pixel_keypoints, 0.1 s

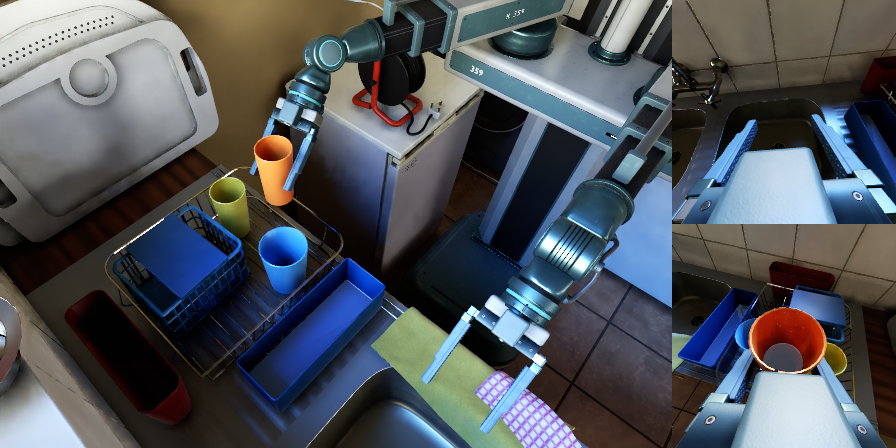R -117 -87 856, -40 91 9, -86 -41 29, 63. L 160 227 608, -56 82 8, -74 -55 40, 80. Camera 1740, 1 -60 -80

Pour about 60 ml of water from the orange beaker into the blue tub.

R460336501452438503420415500 L675647500590719500654798500
